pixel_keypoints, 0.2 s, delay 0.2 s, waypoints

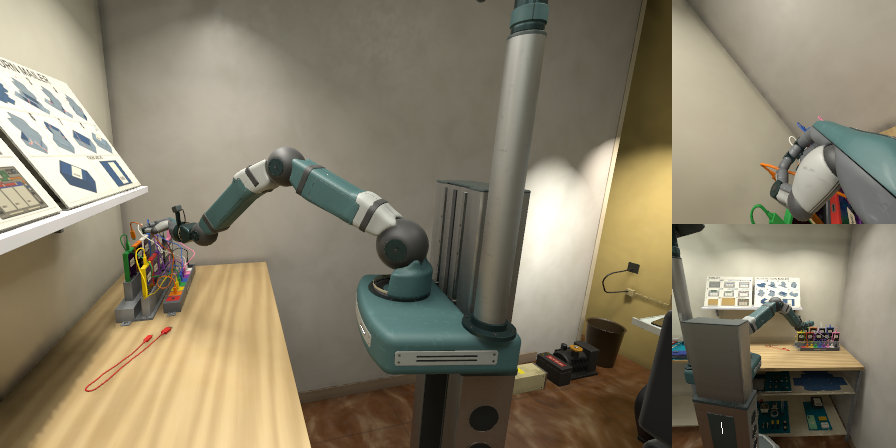R -619 15 1046, -97 14 -18, -22 -25 94, 0, tips 18 39 107, 19 50 108, 7 45 63. Base. Camera 501, 3 -98 -20

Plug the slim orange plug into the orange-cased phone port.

R347496499306501499308500499t501509495i502492495m500500500 B500500499
